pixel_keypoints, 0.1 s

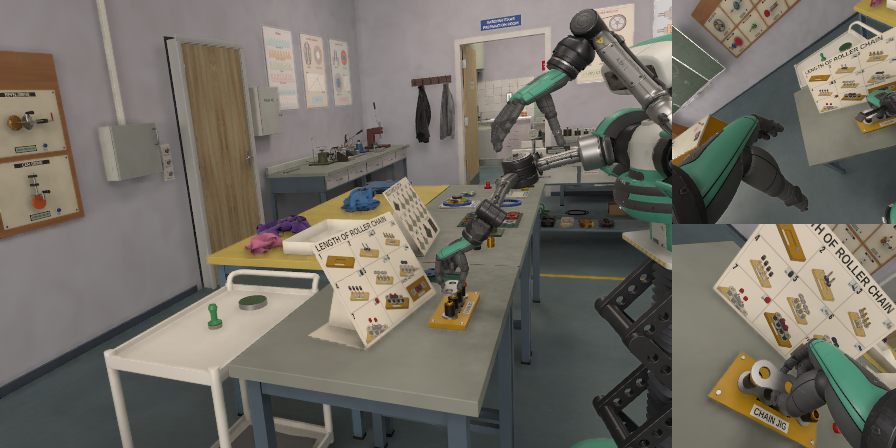R 311 164 1389, 8 97 22, -91 -2 42, 15, tips 15 26 124, 16 67 125, 6 45 63, -10 42 56, -22 42 51. L 377 -159 1004, 9 97 21, 98 -5 -18, 96, tips 15 12 123, 21 -106 124, 4 -106 125, -13 -107 122, -28 -104 102. Base. Camera 584, -9 -97 -22

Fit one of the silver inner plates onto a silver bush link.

R612525502617590502610588498t502522493i503479493m500500500r500500500l500500500 L690283500 B500500500
